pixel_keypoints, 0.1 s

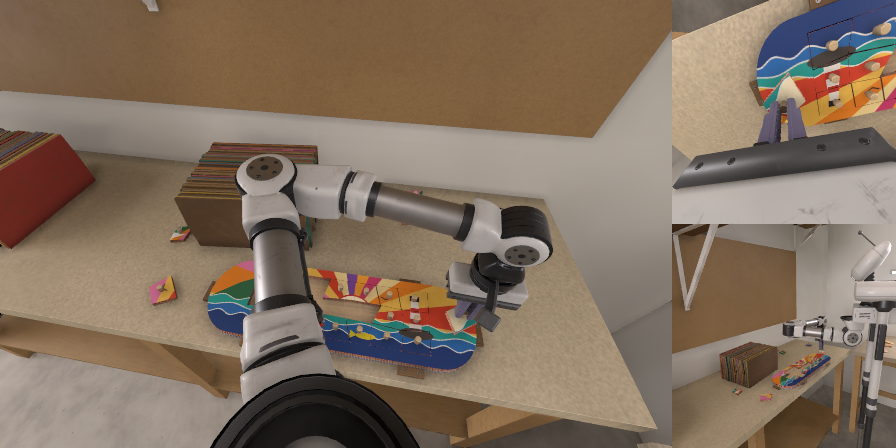R 248 169 543, 0 68 73, -98 -16 15, 10. Base. Head -10 47. Camera 595, 0 -68 -73

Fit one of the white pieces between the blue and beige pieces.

R608570516595624513585618515 B500500500 E501500
